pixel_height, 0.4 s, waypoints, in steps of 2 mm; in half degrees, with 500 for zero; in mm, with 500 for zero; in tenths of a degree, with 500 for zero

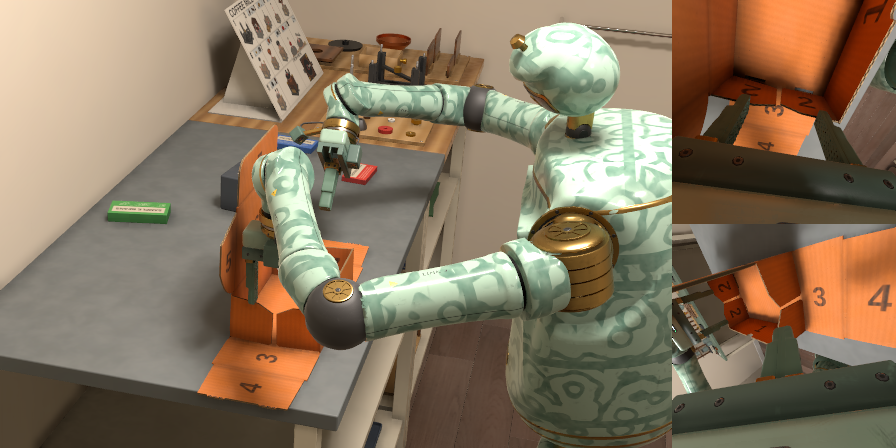R 24 796 1793, -15 72 -68, 18 69 70, 0. L -43 834 1501, 1 100 1, 98 -1 -22, 76. Base. Camera 1781, 2 42 91, 100 -5 0

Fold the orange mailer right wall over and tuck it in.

R333195482499499500501 L278305467500499502499 B500500500
